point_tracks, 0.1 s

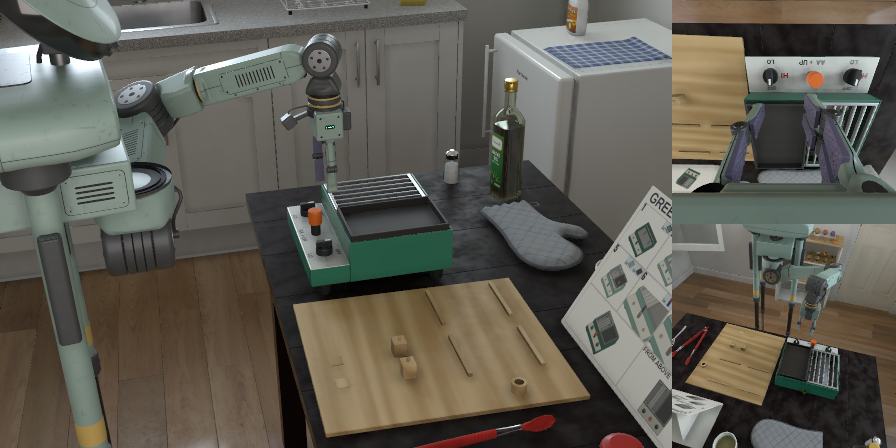R -14 -91 1757, 5 89 45, -21 -44 88, 50. Base. Camera 939, -4 -89 -45
0: (324.6, 118.8, 1.703)
1: (331.3, 183.6, 1.727)
2: (324.2, 169.6, 1.788)
base: (0.000, 0.000, 0.000)

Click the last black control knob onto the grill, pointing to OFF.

0: (326.0, 107.6, 1.702)
1: (332.6, 172.6, 1.726)
2: (325.4, 159.0, 1.788)
